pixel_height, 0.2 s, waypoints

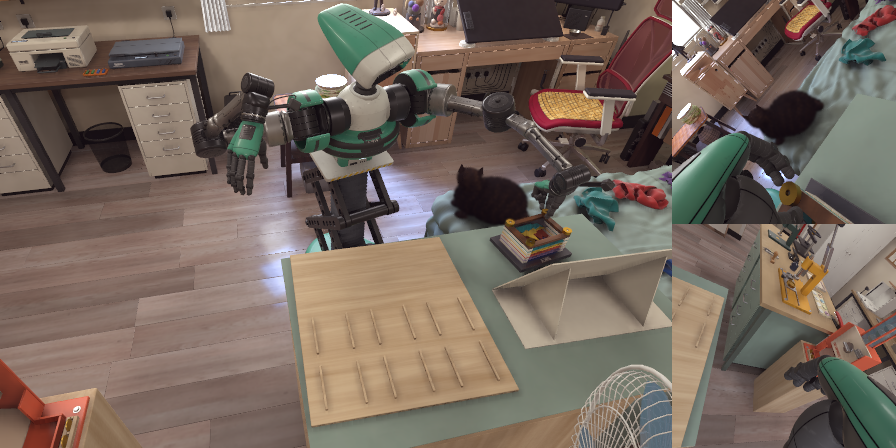R -204 616 882, 0 100 0, -27 0 -96, 96, tips 15 -12 123, 21 106 124, 4 106 125, -13 107 122, -28 104 102. L 652 823 999, 0 100 0, -18 0 -98, 29, tips 15 -25 124, 24 -69 125, 6 -69 125, -10 -40 66, -21 -39 60. Base. Camera 925, 0 66 75, 100 0 0

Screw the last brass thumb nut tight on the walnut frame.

R255176309t500500500m500500500 L546210102500500500497t500497500i500503500m500504500r500500500l500500499 B500500500
